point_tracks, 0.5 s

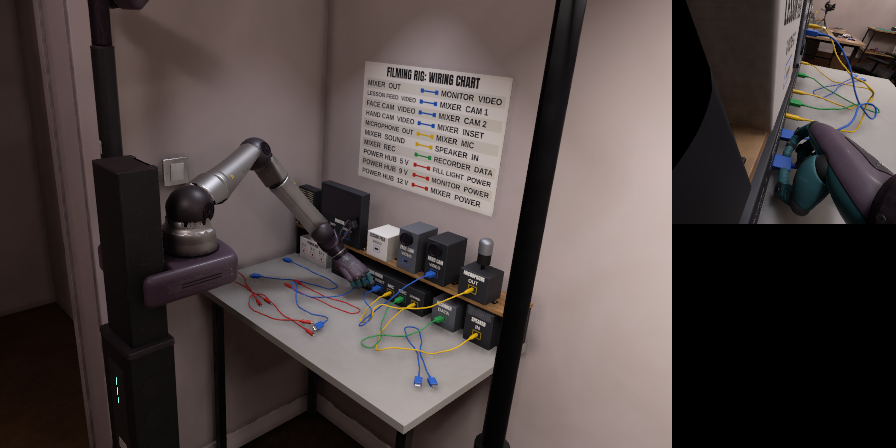R 98 206 1885, 31 73 61, 60 34 -72, 6, tips 15 33 107, 19 62 109, 6 44 63, -10 41 58, -20 38 54. Base. Camera 858, 5 -94 -34
0: (353.8, 259.5, 1.812)
1: (361.6, 282.6, 1.894)
2: (366.5, 285.8, 1.875)
3: (0.015, 0.033, 0.107)
4: (0.019, 0.062, 0.109)
5: (0.006, 0.044, 0.063)
6: (-0.010, 0.041, 0.058)
7: (-0.020, 0.038, 0.054)
base: (0.000, 0.000, 0.000)

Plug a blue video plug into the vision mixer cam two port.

0: (353.6, 259.8, 1.810)
1: (360.8, 282.5, 1.895)
2: (366.9, 286.5, 1.872)
3: (0.014, 0.028, 0.107)
4: (0.019, 0.067, 0.109)
5: (0.006, 0.045, 0.063)
6: (-0.010, 0.041, 0.057)
7: (-0.021, 0.039, 0.054)
